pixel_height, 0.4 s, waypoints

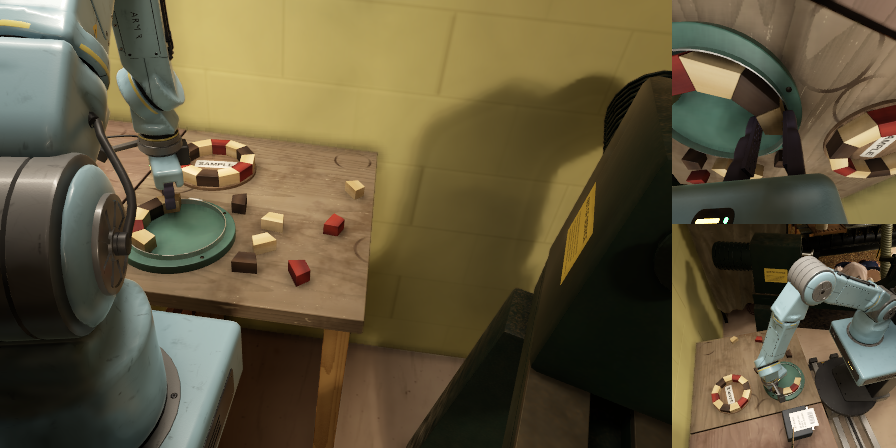R -261 472 724, 0 100 0, -41 0 91, 24. Camera 513, 5 58 81, 100 -8 0

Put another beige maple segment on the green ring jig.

R167193040500500500511
